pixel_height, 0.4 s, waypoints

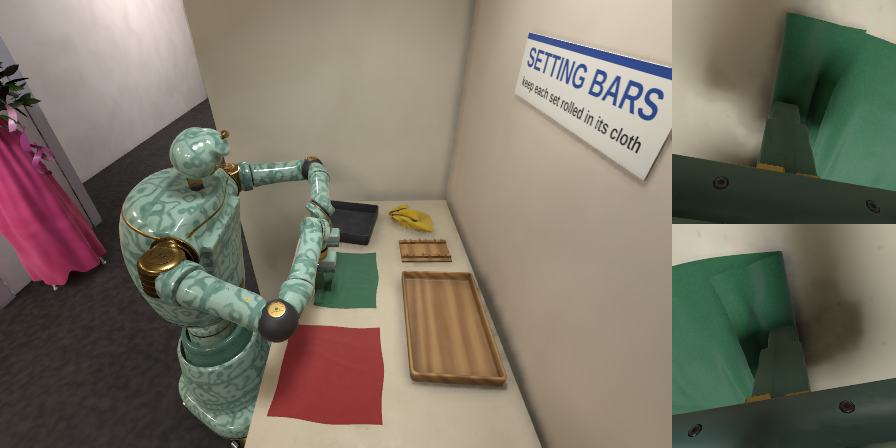R -92 758 758, 0 100 0, -100 0 9, 0. L -82 758 876, -1 100 -1, 100 1 -8, 0. Base. Camera 786, -3 57 82, 100 5 0

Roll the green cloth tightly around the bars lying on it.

R320284025500500500500 L325259025500500500500 B500500500
